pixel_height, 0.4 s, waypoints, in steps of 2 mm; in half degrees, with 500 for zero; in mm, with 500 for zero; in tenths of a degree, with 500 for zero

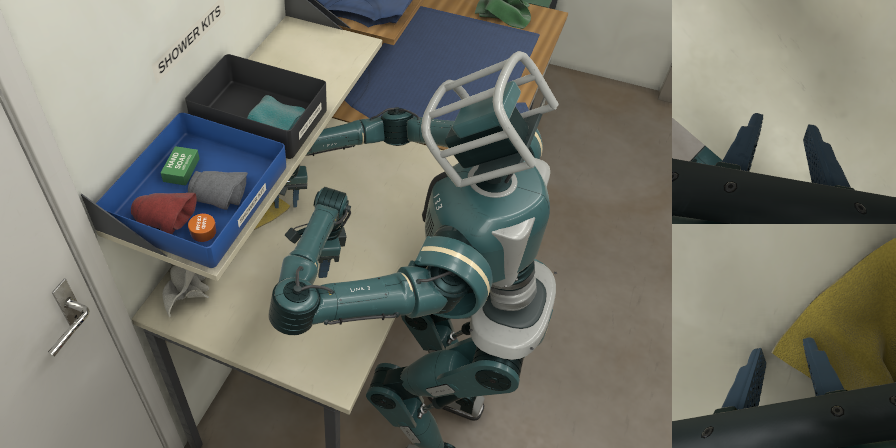R -154 1450 1335, -8 100 -2, -99 -8 -13, 40. L -47 1321 1016, -13 99 -3, -19 1 98, 44. Base. Camera 2255, -1 76 65, 100 1 0

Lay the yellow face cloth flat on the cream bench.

R286204398500500500500 L320263467 B500500500
